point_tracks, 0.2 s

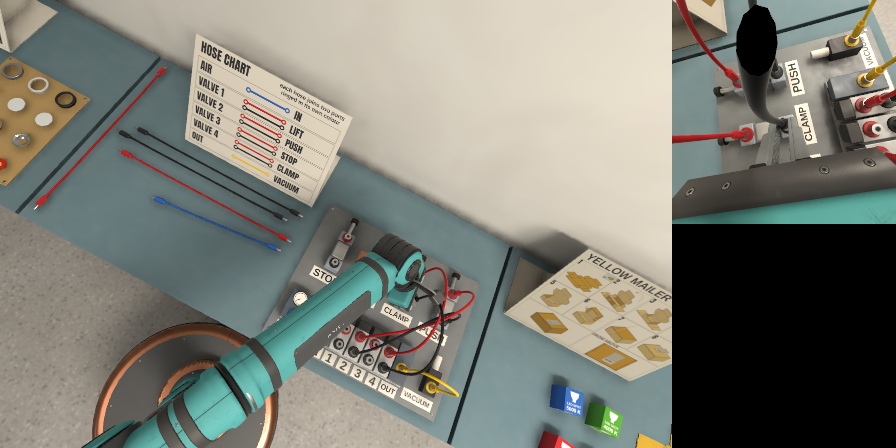R 194 185 875, 33 52 79, -45 82 -35, 13. Base. Camera 961, 17 -30 -94
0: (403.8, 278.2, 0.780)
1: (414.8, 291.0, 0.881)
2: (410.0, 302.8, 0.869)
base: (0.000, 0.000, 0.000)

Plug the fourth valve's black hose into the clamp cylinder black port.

0: (402.0, 279.0, 0.788)
1: (412.6, 293.6, 0.886)
2: (409.7, 300.8, 0.879)
